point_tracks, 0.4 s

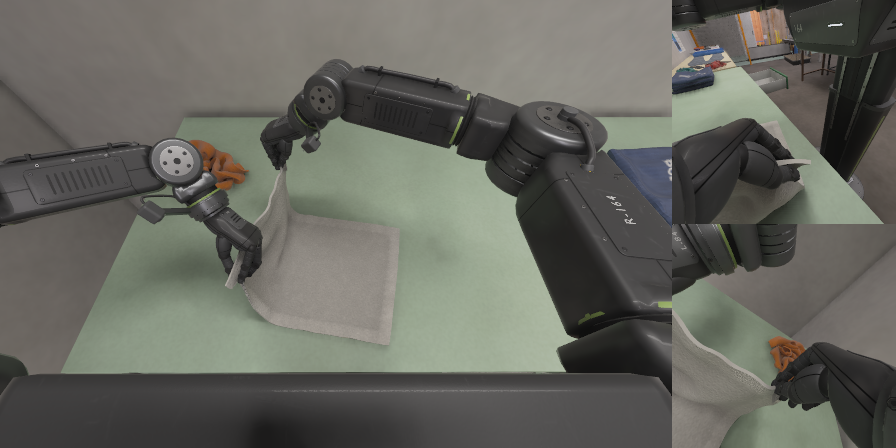R -114 -127 557, -6 53 84, -96 -27 10, 0, tips 13 42 103, 20 45 106, 2 40 105, -10 38 102, -23 40 91. L -166 89 461, -13 90 42, -99 -16 2, 1, tips 14 -29 106, 18 -44 106, 4 -42 106, -10 -38 103, -23 -40 92. Base. Head 0 57. Camera 1412, 0 -54 -84
0: (272.8, 111.9, 0.456)
1: (285.0, 163.7, 0.556)
2: (276.1, 161.4, 0.558)
3: (0.013, 0.042, 0.103)
4: (0.020, 0.045, 0.106)
5: (0.002, 0.040, 0.105)
6: (-0.010, 0.038, 0.102)
7: (-0.023, 0.040, 0.091)
10: (237.4, 210.7, 0.410)
11: (232.9, 273.2, 0.461)
12: (244.9, 275.1, 0.460)
13: (0.014, -0.029, 0.106)
14: (0.018, -0.044, 0.106)
15: (0.004, -0.042, 0.106)
16: (-0.010, -0.038, 0.103)
17: (-0.023, -0.040, 0.092)
base: (0.000, 0.000, 0.000)
head: (0.000, 0.999)

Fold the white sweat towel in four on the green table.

0: (253.1, 109.4, 0.457)
1: (272.3, 161.8, 0.557)
2: (263.7, 159.7, 0.560)
3: (0.018, 0.074, 0.081)
4: (0.014, 0.019, 0.093)
5: (0.005, 0.030, 0.098)
10: (216.9, 208.5, 0.411)
11: (219.7, 271.6, 0.463)
12: (230.7, 273.0, 0.462)
13: (0.019, -0.071, 0.080)
14: (0.015, -0.019, 0.093)
15: (0.004, -0.029, 0.098)
16: (-0.010, -0.038, 0.102)
